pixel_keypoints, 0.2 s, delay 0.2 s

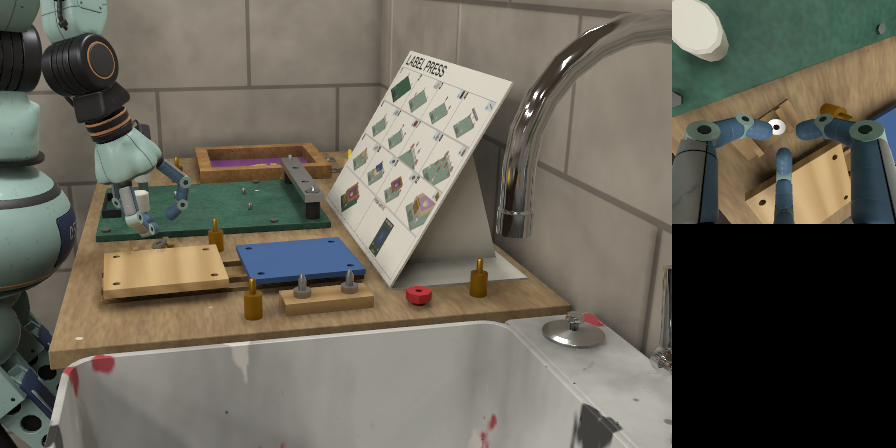R -259 3 1146, 32 85 43, 79 1 -61, 28, tips 0 -22 132, 19 11 132, -19 11 132. Base. Camera 391, 1 -95 -30

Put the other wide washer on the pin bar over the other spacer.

R289424507315529506333531508t500500500i500499500m500500500
